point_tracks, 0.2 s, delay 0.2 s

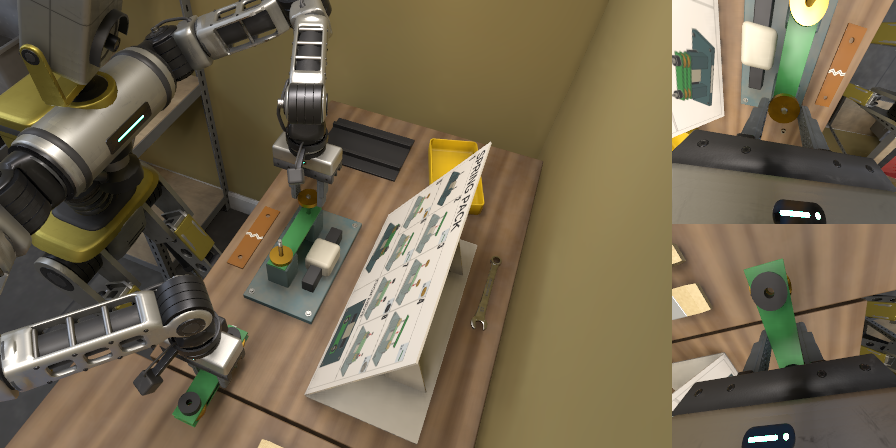R -192 232 787, -2 63 78, -92 -32 23, 35. L -51 -54 943, -2 63 77, -92 -32 23, 41. Base. Camera 823, 2 -63 -78
0: (197.1, 337.1, 0.694)
1: (227.0, 379.0, 0.781)
2: (196.4, 365.1, 0.794)
10: (306.3, 145.8, 0.850)
11: (292.9, 189.1, 0.950)
12: (322.7, 199.1, 0.936)
base: (0.000, 0.000, 0.000)

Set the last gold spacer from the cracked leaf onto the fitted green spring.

0: (196.9, 336.5, 0.693)
1: (224.1, 377.2, 0.781)
2: (199.0, 365.8, 0.792)
10: (306.1, 146.9, 0.851)
11: (295.1, 190.9, 0.950)
12: (320.0, 199.2, 0.938)
